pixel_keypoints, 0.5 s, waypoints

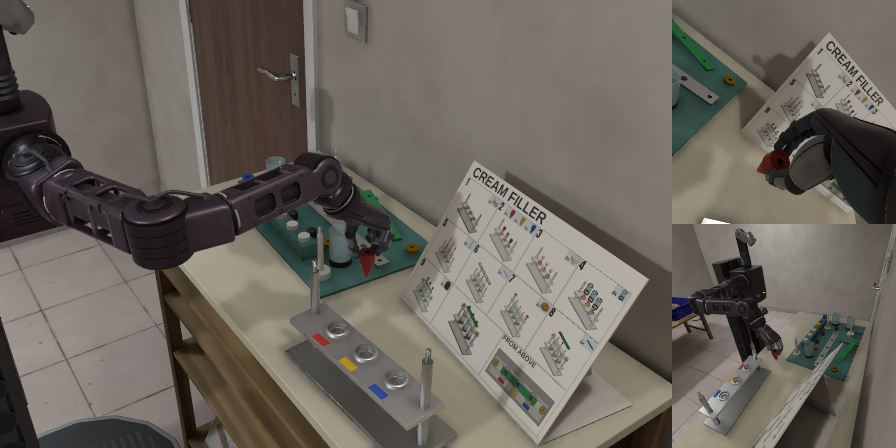R 54 46 1259, 1 86 52, 91 -21 34, 22, tips 13 22 104, 20 55 105, 6 57 105, -9 36 47, -18 35 43. Base. Camera 862, -1 -85 -52

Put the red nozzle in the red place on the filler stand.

R531448500523540502536535498t500509498i500497499m500495498r500500500l500500500 B502528383
